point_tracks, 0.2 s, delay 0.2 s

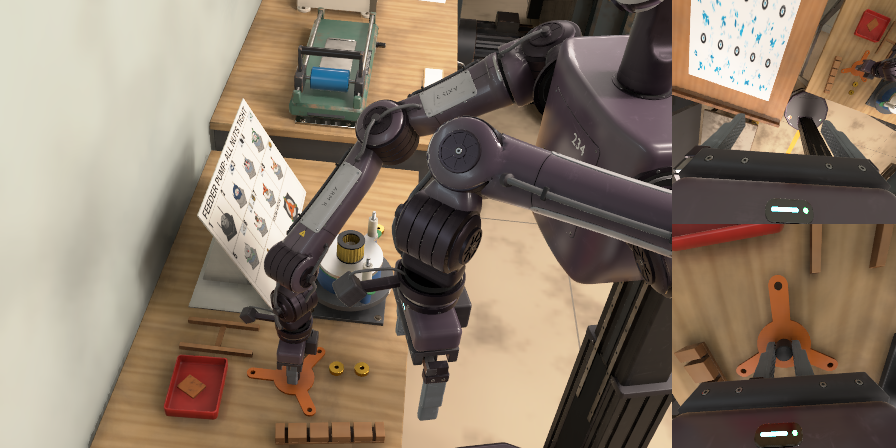R -82 289 1519, -4 75 66, 12 -65 75, 23. L 91 162 887, -4 75 66, -14 -66 74, 110. Base. Camera 1245, 4 -75 -66
0: (292.9, 330.4, 1.440)
1: (291.0, 379.8, 1.503)
2: (294.4, 362.4, 1.535)
10: (426.9, 292.2, 0.808)
11: (403.2, 321.9, 0.935)
12: (428.1, 412.7, 0.839)
base: (0.000, 0.000, 0.000)

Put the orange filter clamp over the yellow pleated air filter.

0: (296.1, 302.5, 1.407)
1: (294.9, 349.5, 1.479)
2: (296.5, 341.4, 1.494)
10: (427.0, 291.9, 0.808)
11: (403.3, 321.8, 0.935)
12: (428.2, 412.5, 0.839)
